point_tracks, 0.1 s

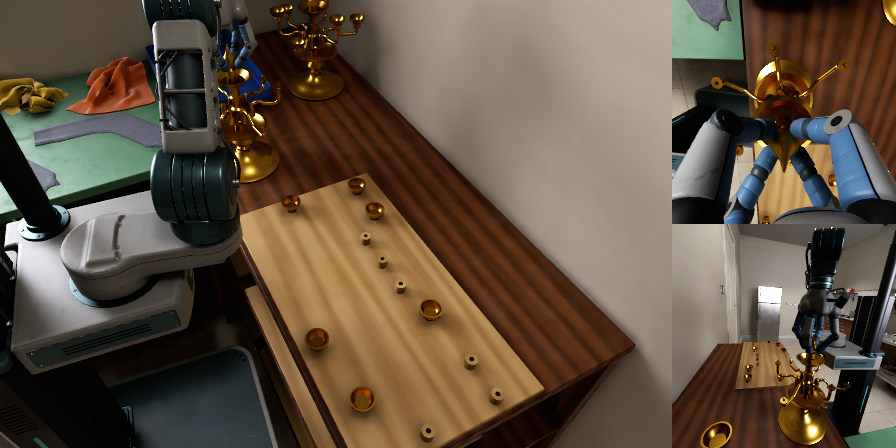R -233 -360 1129, 1 69 72, 95 21 -21, 26, tips 0 -23 156, 23 0 157, 0 22 157, -22 0 157. Base. Camera 853, -1 -69 -72
0: (218.9, 3.9, 1.042)
1: (218.8, 57.2, 1.134)
2: (237.8, 60.1, 1.124)
3: (0.000, -0.023, 0.156)
4: (0.023, 0.000, 0.157)
5: (0.000, 0.022, 0.157)
6: (-0.022, 0.000, 0.157)
base: (0.000, 0.000, 0.000)

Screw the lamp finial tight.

0: (218.4, 2.6, 1.040)
1: (217.2, 55.8, 1.133)
2: (238.5, 59.1, 1.122)
3: (0.000, -0.026, 0.156)
4: (0.026, 0.000, 0.157)
5: (0.000, 0.026, 0.157)
6: (-0.026, 0.000, 0.157)
